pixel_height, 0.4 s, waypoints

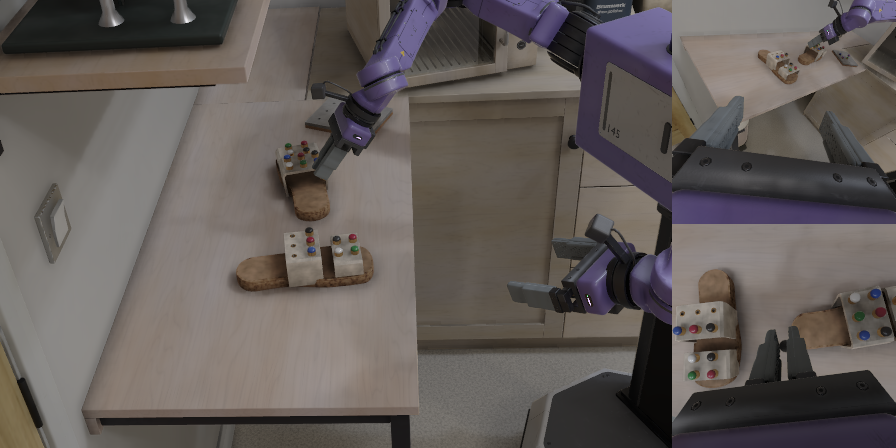R -90 900 1392, -58 81 -9, -17 -1 99, 14. L 221 769 908, -64 38 66, 69 -9 72, 94. Camera 1024, -4 59 80, 100 7 0

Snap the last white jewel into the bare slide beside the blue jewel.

R304220115499479500486 L540269255500500500500
